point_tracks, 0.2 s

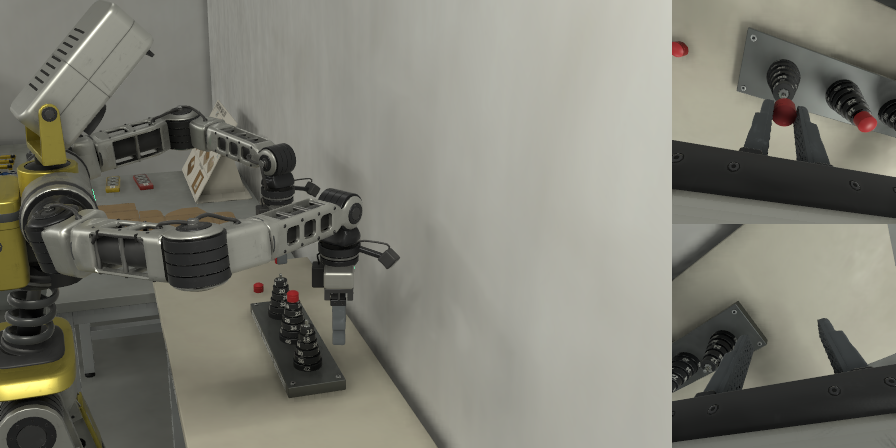R 6 173 1414, 0 94 33, -2 33 -94, 70. L -119 67 1769, 0 94 33, 36 31 -88, 23. Base. Camera 813, 0 -94 -33
0: (338.4, 259.5, 1.374)
1: (338.8, 314.0, 1.457)
2: (337.9, 337.9, 1.372)
10: (277.2, 200.5, 1.729)
11: (281.8, 258.1, 1.750)
12: (275.7, 251.2, 1.788)
base: (0.000, 0.000, 0.000)

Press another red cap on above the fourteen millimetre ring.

0: (338.4, 259.6, 1.374)
1: (338.9, 314.1, 1.456)
2: (337.9, 338.0, 1.372)
10: (277.3, 205.1, 1.732)
11: (281.2, 261.8, 1.758)
12: (276.5, 256.4, 1.787)
